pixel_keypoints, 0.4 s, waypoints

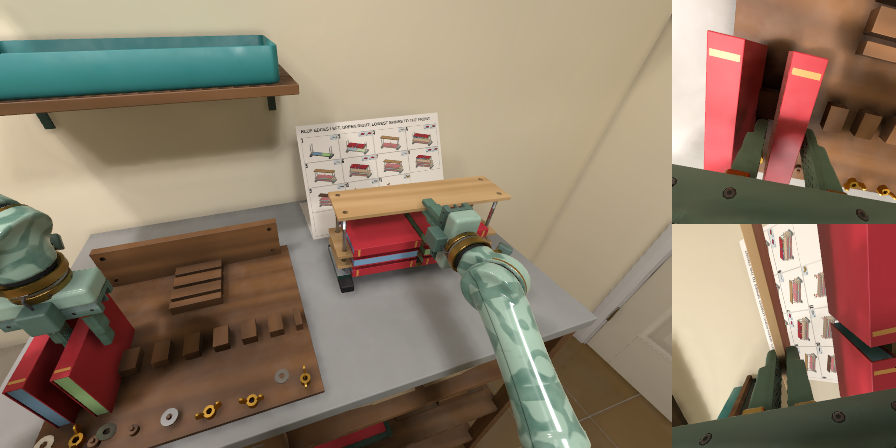R 188 -34 584, -22 -59 78, -1 80 60, 7. L -380 177 443, 0 81 59, 96 -17 23, 34. Base. Head 18 37. Camera 511, 0 -80 -60

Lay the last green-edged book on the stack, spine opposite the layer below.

R622535508591471509589483502 L209590500263667491248671509 B500500500 E501500
